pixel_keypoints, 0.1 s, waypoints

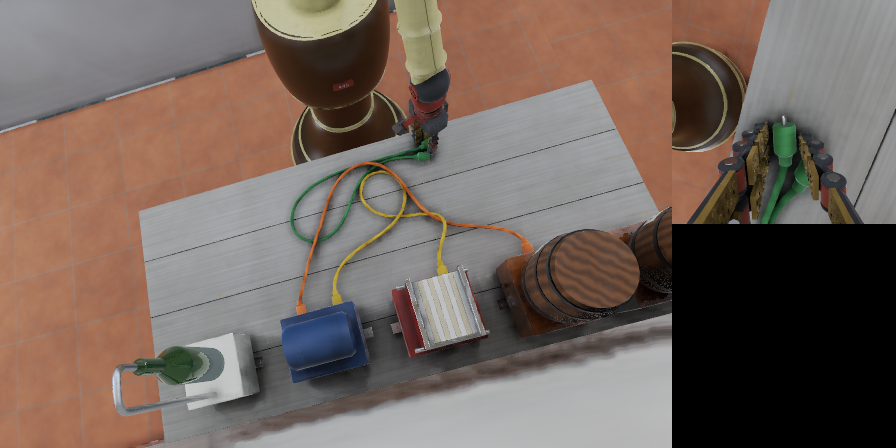R 240 -219 1185, 17 27 95, 54 78 -31, 31. Base. Camera 1119, -14 -28 -95

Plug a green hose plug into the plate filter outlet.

R588345499582368499594389499 B500499500
